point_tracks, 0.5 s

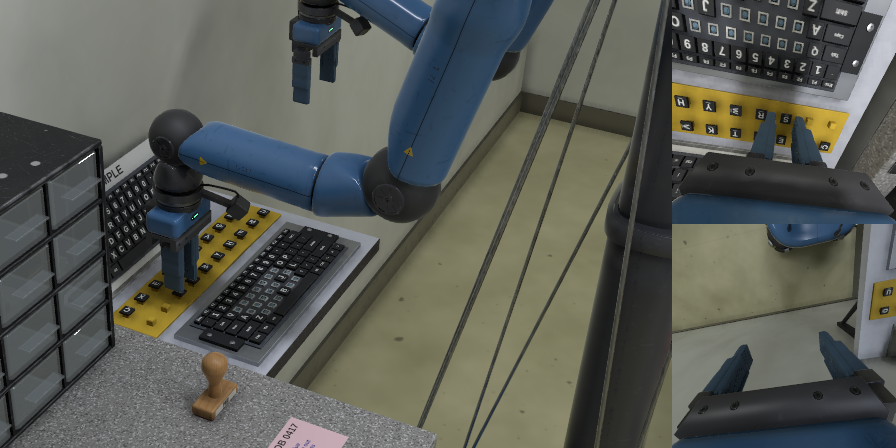R -37 -241 1941, -5 85 52, -42 45 -79, 94. L -223 74 1608, -5 85 52, -42 46 -78, 25. Base. Camera 952, 5 -85 -52
0: (316.8, 18.3, 1.878)
1: (327.9, 72.5, 1.985)
2: (299.3, 96.0, 1.896)
10: (177.9, 202.7, 1.545)
11: (171.5, 282.5, 1.590)
12: (188.0, 267.1, 1.625)
base: (0.000, 0.000, 0.000)

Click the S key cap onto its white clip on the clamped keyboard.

0: (317.0, 18.3, 1.878)
1: (328.1, 72.5, 1.985)
2: (299.5, 96.0, 1.896)
10: (176.6, 207.6, 1.549)
11: (169.7, 287.0, 1.594)
12: (186.3, 271.6, 1.629)
